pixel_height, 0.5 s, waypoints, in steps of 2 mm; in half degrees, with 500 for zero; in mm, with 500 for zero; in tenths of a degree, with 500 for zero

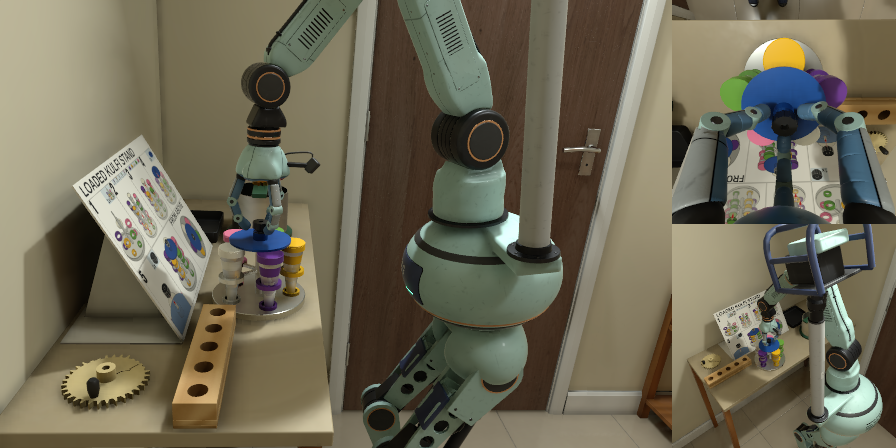R -117 334 938, 0 100 -1, -43 -1 -90, 37, tips 0 -26 146, 23 13 146, -23 13 146. Base. Camera 1292, 2 33 94, 100 -7 0

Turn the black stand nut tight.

R260221479500374500499t500500500i500500500m500500500
